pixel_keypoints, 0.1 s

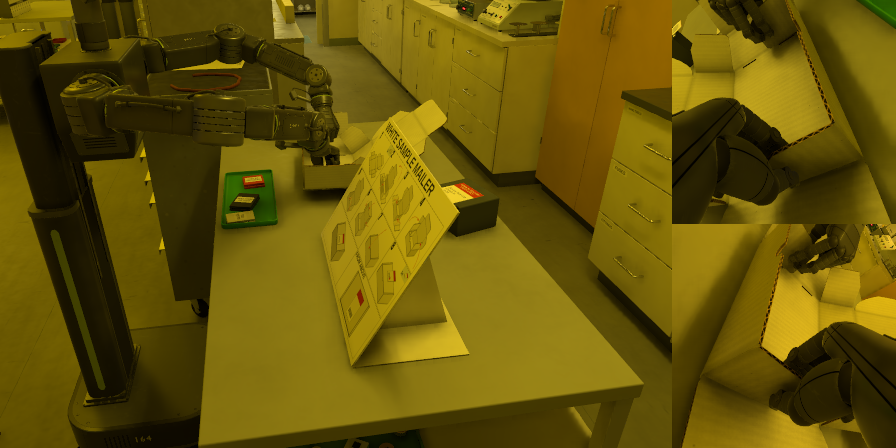R -30 -118 1420, 15 88 46, 23 -48 85, 0, tips 11 36 103, 20 43 104, 4 48 104, -8 33 50, -18 33 45. L -45 -225 1620, -9 85 52, -34 -52 78, 0, tips 10 -35 103, 20 -42 105, 5 -46 105, -9 -36 47, -18 -36 42. Base. Camera 621, -2 -87 -49

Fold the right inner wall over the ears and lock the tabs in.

R480366502487435502488430502t509537474i495482489m500481489r500500498l500500499 L487328500483384501485388501t503493497i499502499m500503498r500501500l500500500 B500500500
